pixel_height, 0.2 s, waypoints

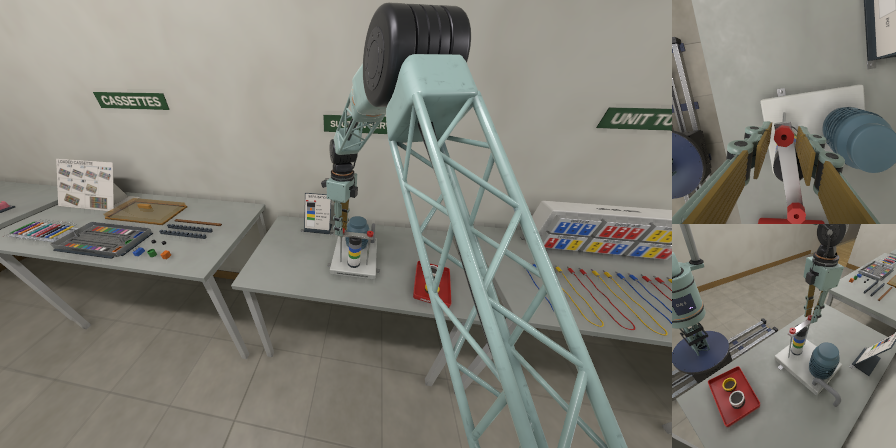R 24 589 798, 0 100 0, 44 1 90, 38. Camera 834, 0 58 81, 100 0 0

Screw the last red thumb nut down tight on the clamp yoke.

R340227245501459500500
